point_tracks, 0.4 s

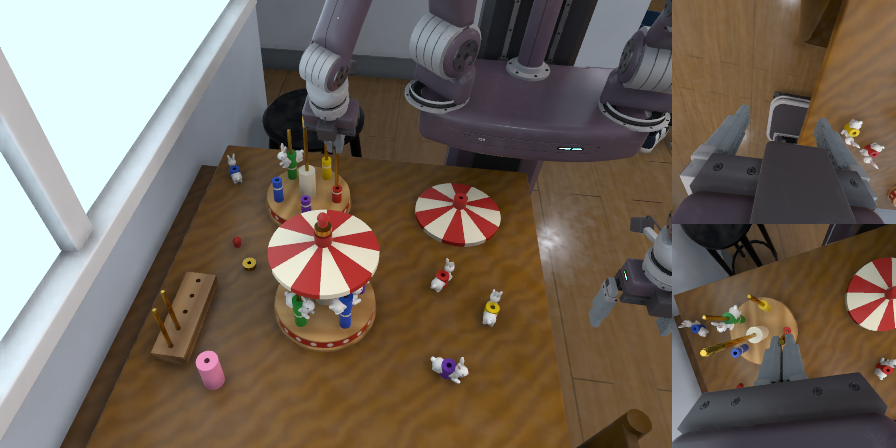R -1 -159 1016, 8 40 91, 97 17 -16, 7. L 469 154 817, 0 68 73, -99 -11 11, 94. Base. Camera 829, 0 -68 -73
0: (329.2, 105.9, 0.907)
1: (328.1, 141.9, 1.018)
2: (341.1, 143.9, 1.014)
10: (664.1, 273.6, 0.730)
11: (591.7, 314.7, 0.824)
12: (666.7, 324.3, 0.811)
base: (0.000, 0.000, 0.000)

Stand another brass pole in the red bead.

0: (329.2, 108.1, 0.910)
1: (329.8, 143.9, 1.021)
2: (339.5, 145.4, 1.018)
10: (664.2, 273.5, 0.730)
11: (591.9, 314.7, 0.824)
12: (666.9, 324.2, 0.811)
